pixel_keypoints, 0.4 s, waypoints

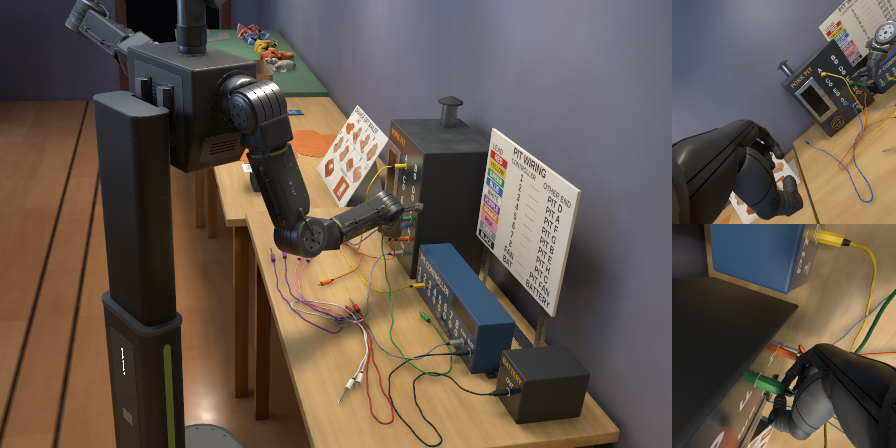R 176 -16 2027, 23 -37 90, -5 92 39, 3, tips 15 27 91, 15 50 92, 5 36 62, -8 33 55, -18 33 51. L -281 -298 2136, 28 84 47, -93 35 -8, 13, tips 14 -22 90, 14 -58 92, 5 -37 62, -8 -34 55, -18 -33 50. Base. Camera 994, 5 -91 -42

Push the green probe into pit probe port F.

R554515500561487501560494499t501506496i502491495m500500497r500500497l501500499 L390291500400349500408345500t500500500i500501500m500500499r500500500l500500500 B500501500
